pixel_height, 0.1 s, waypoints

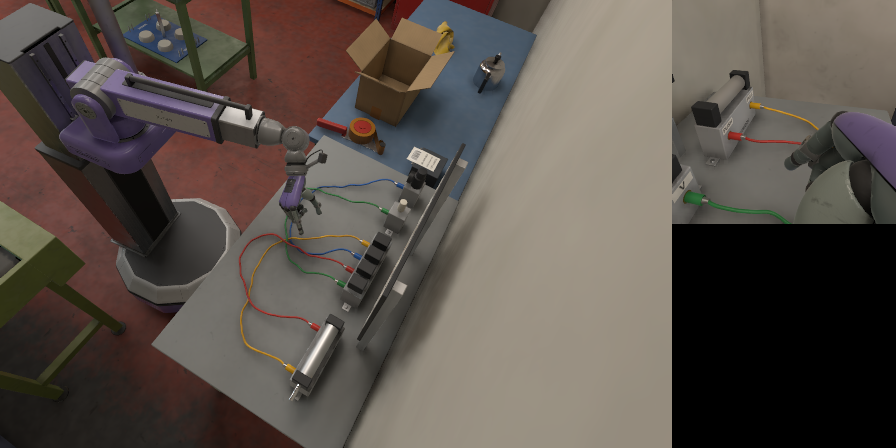R 15 930 560, 51 79 -35, -56 -1 -83, 43, tips 15 5 122, 15 90 122, 6 36 87, -8 31 78, -18 32 70. Base. Camera 1126, 8 86 51, 100 -10 0

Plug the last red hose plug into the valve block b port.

done
